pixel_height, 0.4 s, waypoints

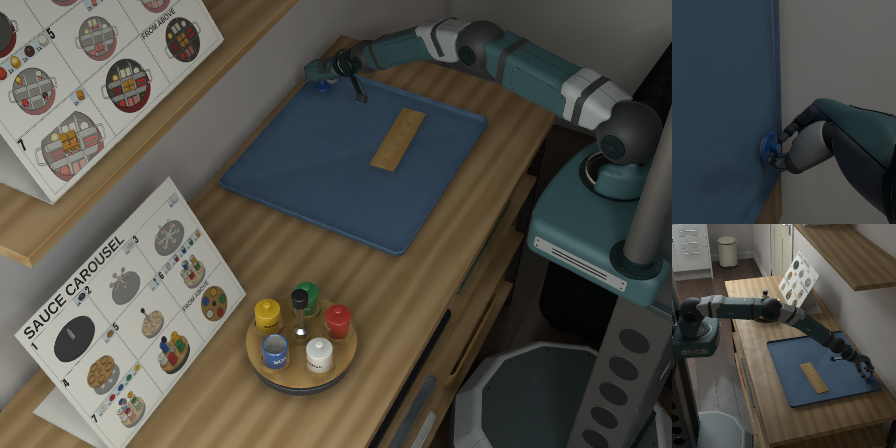R -30 1443 1857, 5 77 64, -100 0 8, 12, tips 15 29 125, 15 68 125, 6 43 74. Base. Camera 1473, 0 73 69, 100 0 0

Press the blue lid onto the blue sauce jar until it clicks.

R322081027500500500490t500508500i500493500m500500500 B500500500
